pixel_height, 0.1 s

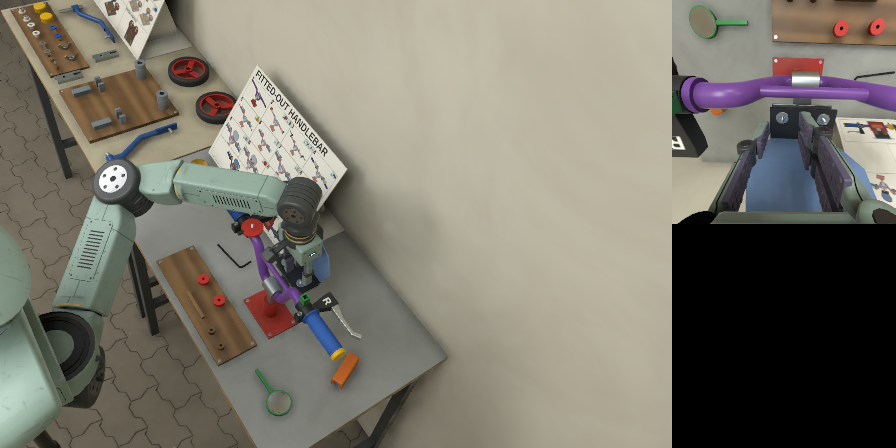R 71 1077 719, 9 99 5, -59 1 81, 37. Base. Camera 1263, 11 78 62, 99 -14 0

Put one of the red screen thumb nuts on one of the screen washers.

R292255228499473495503 B500500500
